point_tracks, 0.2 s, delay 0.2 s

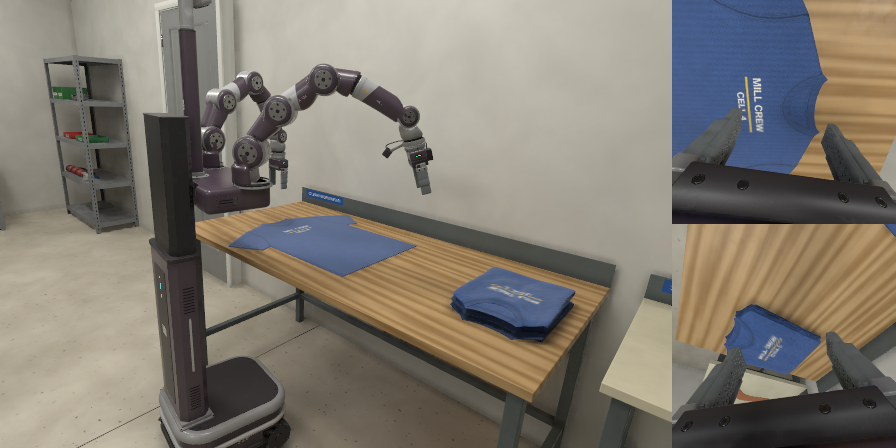R 276 -118 1304, 26 93 27, 4 -29 96, 94. L -273 -187 1940, -4 96 29, -61 -25 75, 94. Base. Camera 617, 4 -96 -29
0: (414.4, 148.7, 1.272)
1: (425.3, 189.5, 1.249)
2: (419.5, 182.2, 1.358)
10: (277.1, 157.8, 1.906)
11: (271.2, 181.2, 1.983)
12: (283.3, 185.6, 1.897)
base: (0.000, 0.000, 0.000)

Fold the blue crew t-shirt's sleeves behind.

0: (413.5, 148.2, 1.273)
1: (424.5, 188.9, 1.251)
2: (418.7, 181.7, 1.360)
10: (276.8, 157.9, 1.908)
11: (270.9, 181.2, 1.985)
12: (283.0, 185.6, 1.899)
base: (0.002, -0.019, 0.057)
